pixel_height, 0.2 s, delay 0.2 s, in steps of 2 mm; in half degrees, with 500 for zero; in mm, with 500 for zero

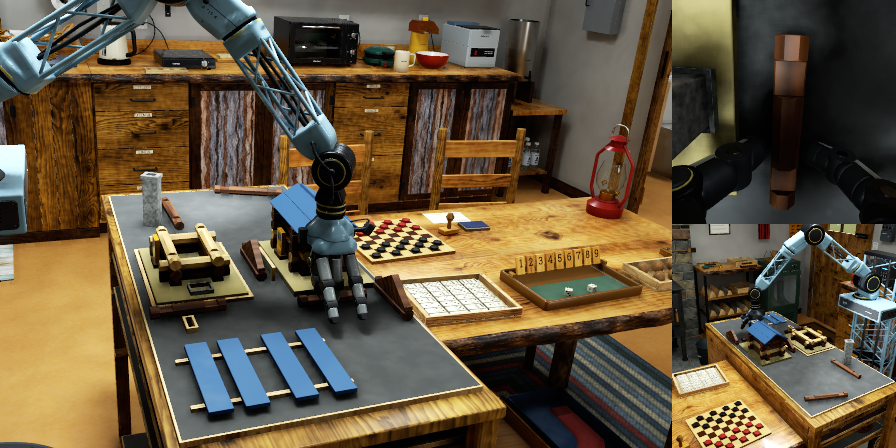R 20 668 1337, -1 100 1, 38 1 -93, 29, tips 0 -27 176, 30 125 157, 0 25 178, -30 125 157. Camera 1564, 2 36 93, 100 -7 0

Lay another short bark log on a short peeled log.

R324292448500500500477t500505499i500500500m500495499r500500500
